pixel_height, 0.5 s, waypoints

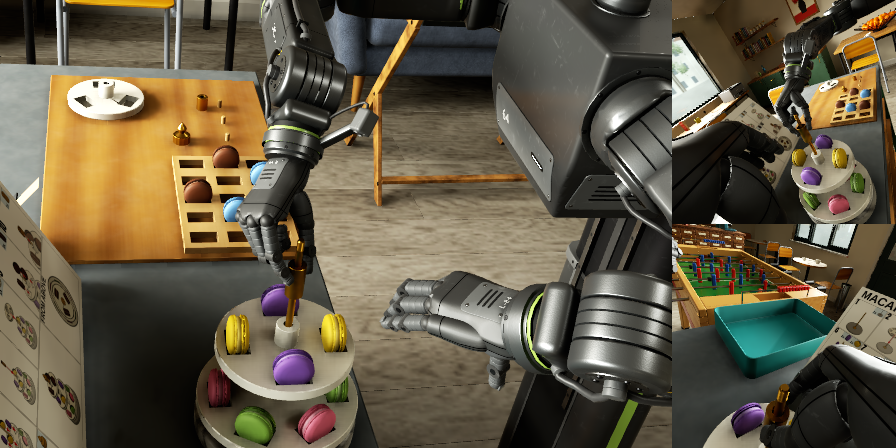R 39 577 738, 37 87 -33, -67 0 -74, 8, tips 13 23 104, 13 50 106, 6 37 56, -8 35 50, -18 34 45. L 174 506 574, -4 93 36, 78 25 -57, 81, tips 13 10 103, 18 -89 104, 3 -90 105, -11 -90 102, -24 -88 86. Base. Camera 804, 8 57 82, 99 -14 0

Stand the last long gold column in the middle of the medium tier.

R289302182500500500492t500508499i501493498m500500500r500500500l500499500 L451340298 B500500500
